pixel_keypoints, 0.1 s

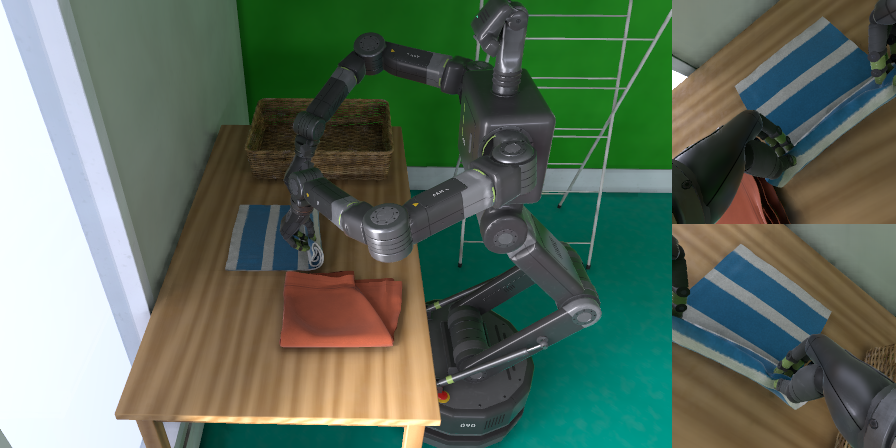R -84 -79 1720, 44 78 45, -90 37 23, 3, tips 14 36 125, 22 53 126, 4 54 125, -13 49 122, -27 49 109. L -77 42 1567, 45 63 64, 89 -29 -34, 4, tips 18 -34 125, 23 -53 126, 4 -53 126, -13 -47 122, -28 -49 109. Base. Camera 1080, 0 -78 -62

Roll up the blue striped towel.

R452411500474458501469461500t505534484i497481491m501490495r500498499l500500500 L449481501473521501468523500t502463483i496517492m501510495r500500500 B500500500
